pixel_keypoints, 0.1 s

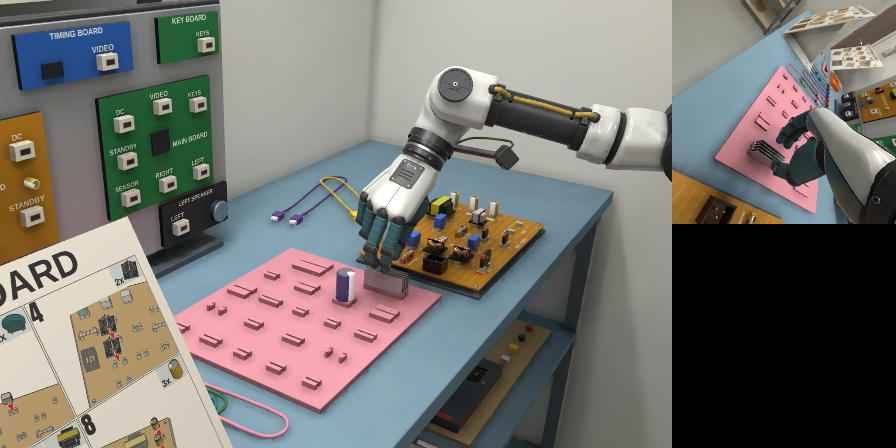R 73 46 972, -21 85 49, -55 31 -78, 24, tips 15 27 124, 23 67 125, 6 66 125, -10 40 66, -21 39 59. Base. Camera 489, 3 -92 -40

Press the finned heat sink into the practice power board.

R572433501558540499543554503t500500500i500501500r500500500l500500500 B500500500
